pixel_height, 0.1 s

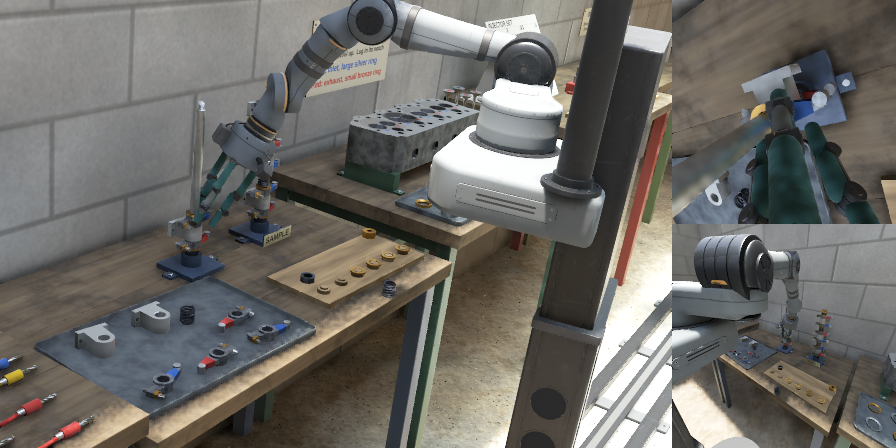R -187 691 1705, -46 88 -10, 20 22 96, 40. Base. Camera 812, 4 37 93, 99 -12 0

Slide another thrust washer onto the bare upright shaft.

R202213121500500500499 B500500500
